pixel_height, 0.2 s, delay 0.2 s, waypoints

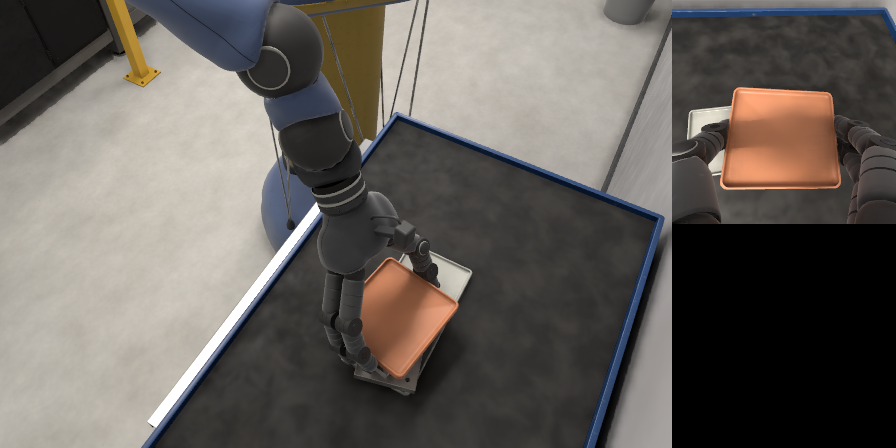R 70 651 322, 36 85 -39, -67 -5 -74, 125, tips 0 -75 177, 15 71 179, -15 74 178. Camera 697, -1 81 58, 100 1 0

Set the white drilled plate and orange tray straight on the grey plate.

R395316054499477500485t500531501i500475501m500473502
